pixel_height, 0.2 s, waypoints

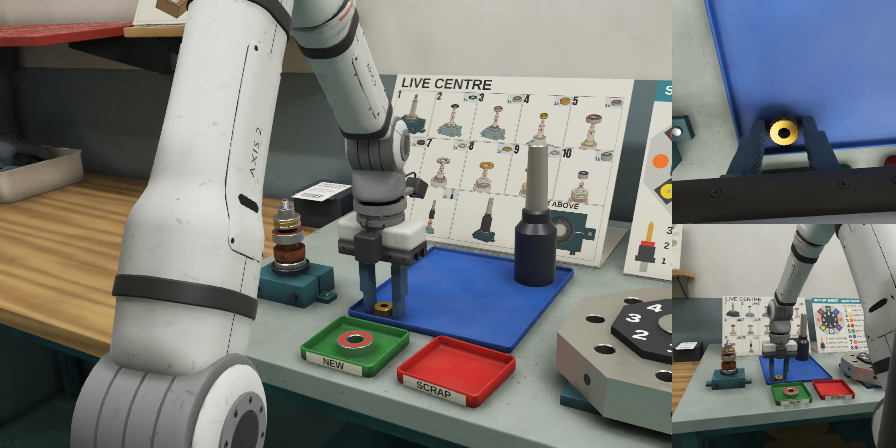R 40 428 898, 0 100 0, 83 0 -56, 35. Base. Camera 446, -2 32 95, 100 6 0

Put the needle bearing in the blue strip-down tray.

R383296028500500500506
